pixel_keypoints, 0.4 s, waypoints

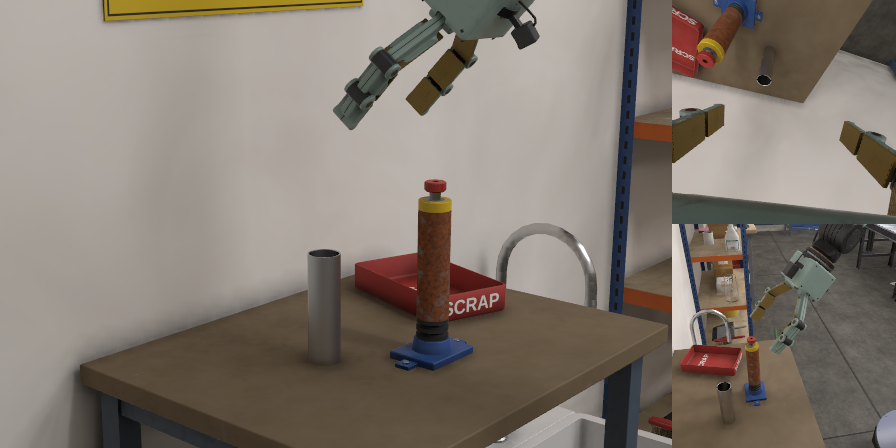R 56 -139 1416, -57 66 49, -52 17 -84, 176. Camera 577, 0 -97 -24

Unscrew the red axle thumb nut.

R603229506580332493511337522
